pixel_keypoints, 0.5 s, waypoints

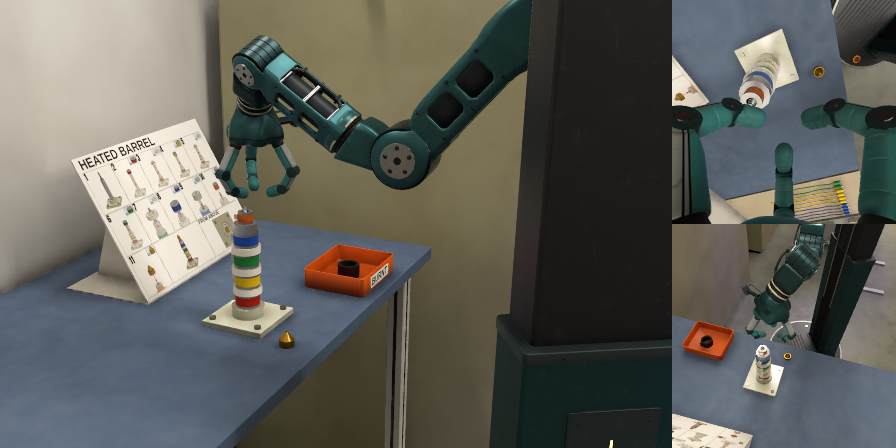R -134 -48 1423, -1 95 32, 22 31 -92, 37, tips 0 -27 137, 23 13 136, -23 13 136. Base. Camera 652, 0 -95 -32

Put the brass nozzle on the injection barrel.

R446454475443550474453566478t500500500i500501500m500500501 B500500500
